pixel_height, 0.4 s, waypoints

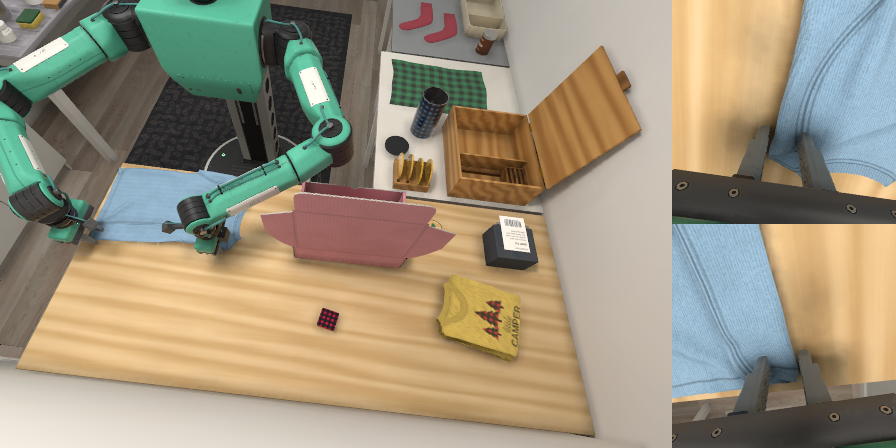R -640 873 389, 1 100 7, -11 7 -99, 30. L -281 874 369, 0 100 7, 11 -7 99, 31. Base. Camera 888, 6 89 46, 100 -7 0

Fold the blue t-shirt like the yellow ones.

R096232011500500500483 L220242011500500499482 B500500500
